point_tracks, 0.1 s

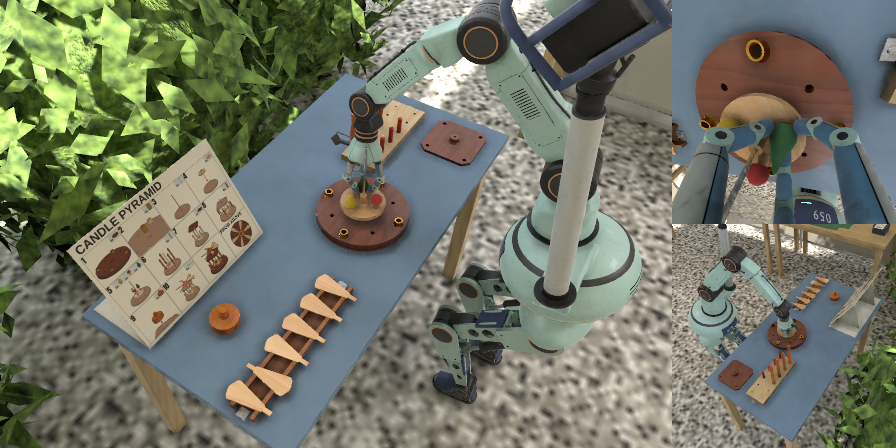R 74 -107 1549, -2 78 63, 87 -29 39, 28, tips 0 -22 146, 19 10 147, -19 11 146. Base. Camera 1186, 1 -65 -76
0: (364.4, 146.2, 1.473)
1: (354.6, 186.3, 1.539)
2: (369.5, 181.7, 1.558)
3: (0.000, -0.022, 0.146)
4: (0.019, 0.010, 0.147)
5: (-0.019, 0.011, 0.146)
base: (0.000, 0.000, 0.000)

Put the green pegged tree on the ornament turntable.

0: (364.4, 146.2, 1.473)
1: (353.9, 186.5, 1.539)
2: (370.1, 181.5, 1.559)
3: (0.000, -0.025, 0.146)
4: (0.021, 0.012, 0.147)
5: (-0.022, 0.013, 0.146)
